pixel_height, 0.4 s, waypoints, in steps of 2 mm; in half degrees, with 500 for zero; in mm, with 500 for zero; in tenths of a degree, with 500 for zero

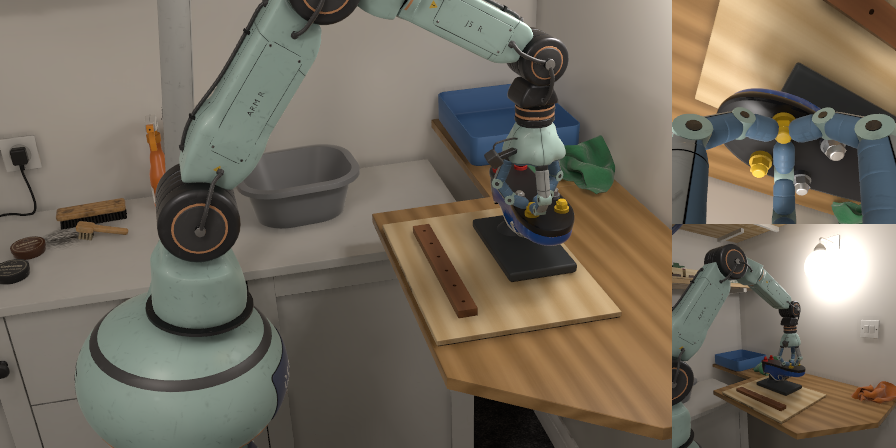R 268 639 1234, 0 100 -1, -12 1 99, 11, tips 0 -14 132, 11 7 132, -12 7 132. Base. Camera 1690, -3 46 89, 100 7 0

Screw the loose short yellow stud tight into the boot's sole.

R530208525501608499489t500503498i497498498m504497497
